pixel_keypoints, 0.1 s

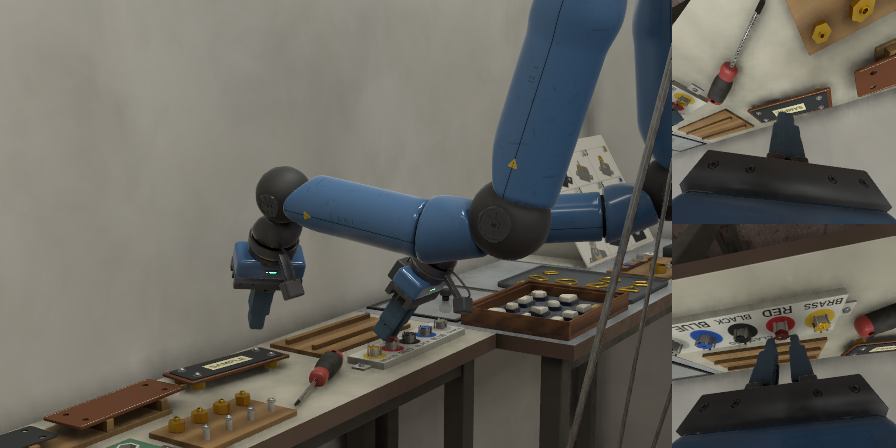R 84 169 1820, -47 76 44, -56 13 -82, 20. L -115 134 1618, -21 78 59, -96 -5 -26, 0. Base. Camera 504, -1 -99 -16

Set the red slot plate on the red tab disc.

R587574500556652499545658501 L434543500411637500429637500 B500500500
